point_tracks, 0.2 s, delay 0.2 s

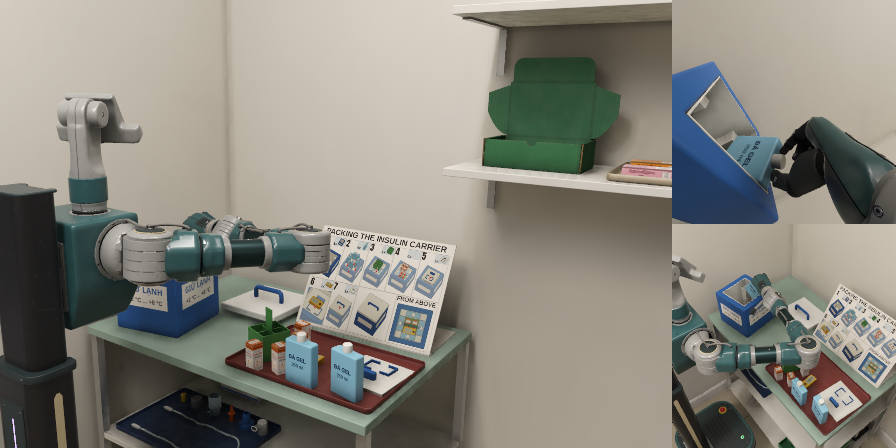R -411 49 1752, -27 46 85, -72 -68 14, 15, tips 15 25 124, 15 66 126, 6 44 74, -10 40 66, -21 39 59. Base. Camera 677, 2 -98 -22
0: (195.8, 220.8, 1.650)
1: (197.0, 244.1, 1.749)
2: (188.7, 235.8, 1.754)
3: (0.015, 0.025, 0.124)
4: (0.015, 0.066, 0.126)
5: (0.006, 0.044, 0.074)
6: (-0.010, 0.040, 0.066)
7: (-0.021, 0.039, 0.059)
base: (0.000, 0.000, 0.000)

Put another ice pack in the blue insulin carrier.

0: (195.8, 220.8, 1.650)
1: (195.2, 242.3, 1.750)
2: (190.5, 237.5, 1.753)
3: (0.015, 0.033, 0.124)
4: (0.016, 0.054, 0.124)
6: (-0.010, 0.040, 0.065)
